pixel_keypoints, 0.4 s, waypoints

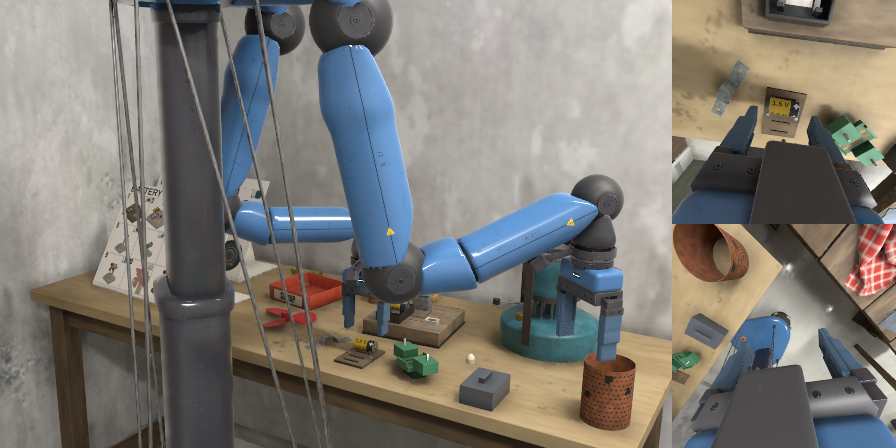R 388 180 1195, 0 97 24, 31 23 -92, 94. L 64 218 1647, 0 97 23, 84 13 -52, 72. Base. Camera 666, 0 -97 -24

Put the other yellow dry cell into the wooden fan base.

R752561500 L530588503547674504510660504 B500500500
